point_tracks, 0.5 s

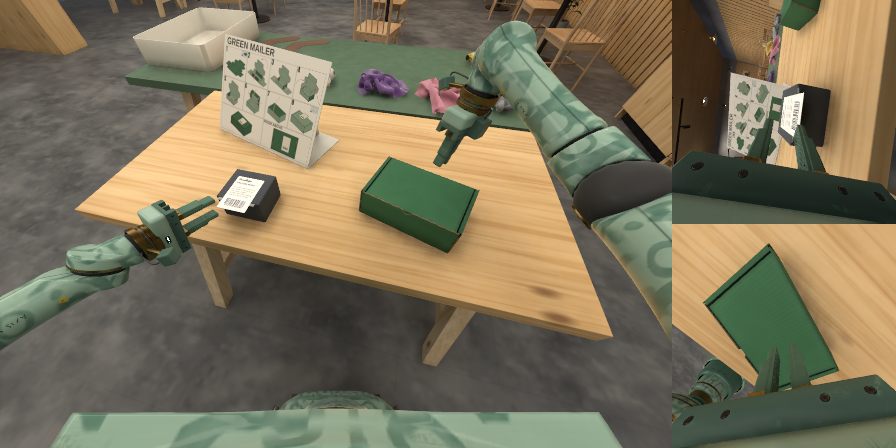R 249 -152 567, -16 64 75, 77 -39 50, 14. L -287 -35 548, 56 -52 65, -14 71 69, 30. Base. Head 0 53. Camera 528, 0 -60 -80
0: (470.6, 106.8, 0.477)
1: (437.0, 160.1, 0.558)
2: (445.1, 156.3, 0.575)
10: (153.1, 236.6, 0.471)
11: (211.0, 215.6, 0.566)
12: (206.1, 198.8, 0.531)
base: (0.000, 0.000, 0.000)
head: (-0.001, 0.932)

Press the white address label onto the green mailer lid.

0: (470.5, 107.0, 0.477)
1: (436.9, 160.2, 0.559)
2: (445.0, 156.4, 0.576)
10: (178.2, 237.7, 0.518)
11: (227.5, 215.4, 0.608)
12: (222.7, 200.5, 0.572)
head: (-0.003, 0.930)
